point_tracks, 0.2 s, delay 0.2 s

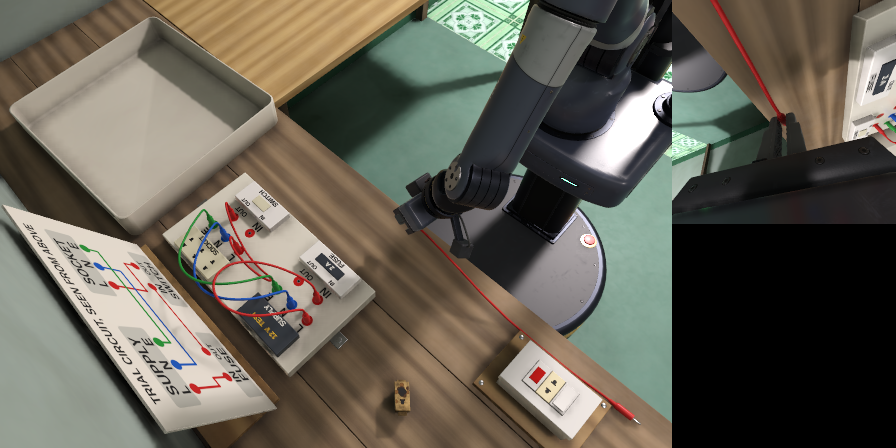R 124 -16 903, -30 19 93, -78 51 -36, 9. Camera 853, -6 -51 -86
0: (438.2, 198.2, 0.791)
1: (411.0, 209.9, 0.908)
2: (398.8, 218.3, 0.898)

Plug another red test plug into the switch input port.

0: (410.0, 155.4, 0.799)
1: (395.6, 184.9, 0.913)
2: (385.7, 188.7, 0.908)
